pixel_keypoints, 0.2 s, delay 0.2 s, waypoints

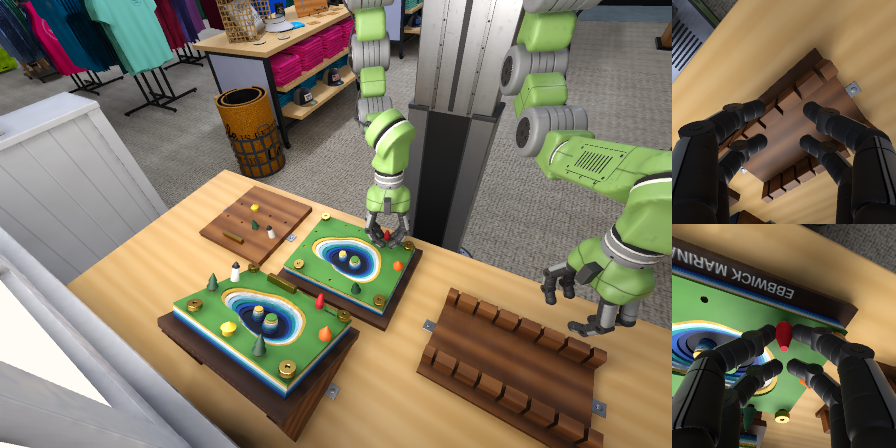R 121 35 717, 7 81 59, 98 5 -19, 12, tips 19 -13 147, 18 14 147, -18 10 145, -18 -9 145. L 394 140 500, 9 69 71, 26 68 -69, 34, tips 18 25 147, 18 -25 147, -18 -24 146, -18 24 146. Base. Camera 622, -10 -70 -71

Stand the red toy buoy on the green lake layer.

R551457501546521499554521503t500504499i500495498m500502501r500498501 L775561499747643504723606497t500500500i500501500m500500500r500500500 B500500500
